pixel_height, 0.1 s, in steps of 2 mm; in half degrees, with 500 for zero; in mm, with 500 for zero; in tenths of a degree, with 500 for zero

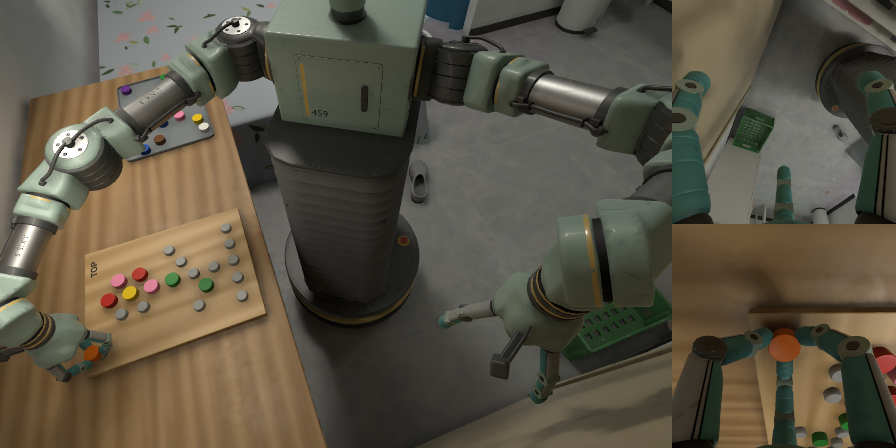R -525 754 172, 0 100 0, 18 0 98, 25, tips 0 -21 146, 19 10 146, -17 11 145. L 218 532 142, 0 100 0, -97 0 23, 142, tips 0 82 147, 71 -41 147, -71 -41 147. Base. Camera 1574, -3 85 53, 100 4 0

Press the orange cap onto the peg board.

R093352408500500500485t500509496i488494495m511493495 L504334521500500500500 B500500500
